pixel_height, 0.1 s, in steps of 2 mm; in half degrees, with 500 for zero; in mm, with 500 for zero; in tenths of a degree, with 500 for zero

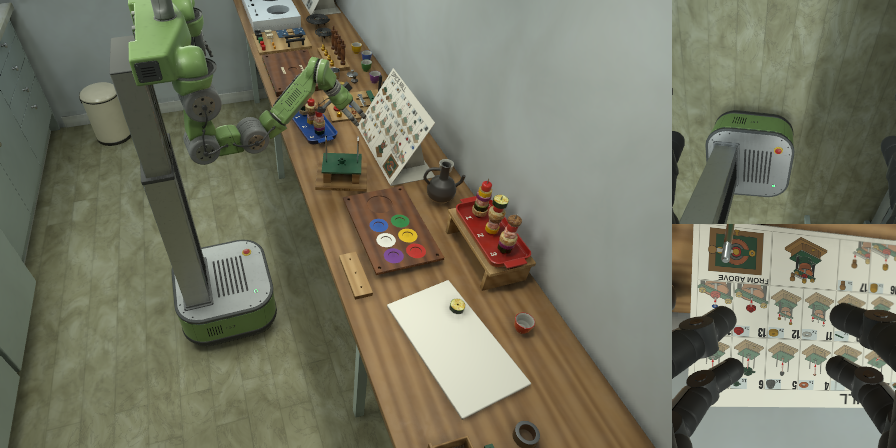R 71 1020 1578, 52 82 24, -43 0 90, 55, tips 18 -36 147, 18 35 147, -18 35 147, -18 -35 147. L -674 1133 2259, 0 100 0, 93 0 38, 126, tips 18 74 147, 18 -74 147, -18 -74 147, -18 74 147. Base. Camera 2141, 0 71 70, 100 0 0

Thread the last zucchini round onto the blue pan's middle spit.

R354114560500500500501t500500500i500500500m500500500r500500500 L194055504 B502451500
